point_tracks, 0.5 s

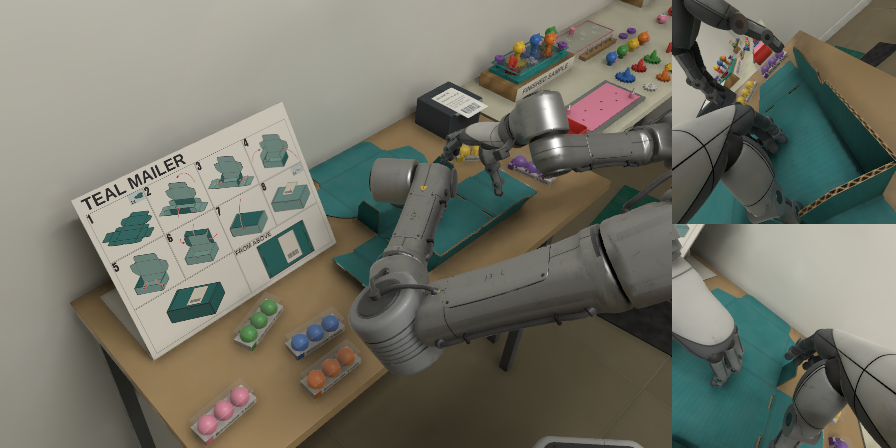R 272 -99 1304, 0 69 73, -62 -57 54, 104, tips 8 -16 130, 25 117 132, 7 118 132, -11 118 129. L 167 14 1308, -8 67 74, -65 53 -54, 76, tips 11 -5 133, 25 -100 135, 6 -95 135, -11 -96 131. Base. Camera 916, 0 -73 -68
0: (479.4, 126.8, 1.217)
1: (492.4, 190.7, 1.271)
2: (447.7, 158.0, 1.337)
3: (0.008, -0.016, 0.130)
4: (0.025, 0.117, 0.132)
5: (0.007, 0.118, 0.132)
6: (-0.011, 0.118, 0.129)
10: (428.4, 188.1, 1.219)
11: (403.5, 242.8, 1.282)
12: (431.0, 217.7, 1.334)
13: (0.011, -0.005, 0.133)
14: (0.025, -0.100, 0.135)
15: (0.006, -0.095, 0.135)
16: (-0.011, -0.096, 0.131)
base: (0.000, 0.000, 0.000)

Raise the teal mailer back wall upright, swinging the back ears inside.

0: (469.8, 110.3, 1.263)
1: (494.6, 167.0, 1.319)
2: (438.8, 151.6, 1.371)
3: (0.008, -0.014, 0.130)
4: (0.024, 0.117, 0.132)
5: (0.007, 0.118, 0.133)
6: (-0.011, 0.119, 0.128)
10: (427.0, 194.8, 1.228)
11: (404.7, 247.0, 1.295)
12: (427.7, 225.9, 1.339)
13: (0.011, -0.008, 0.134)
14: (0.025, -0.096, 0.135)
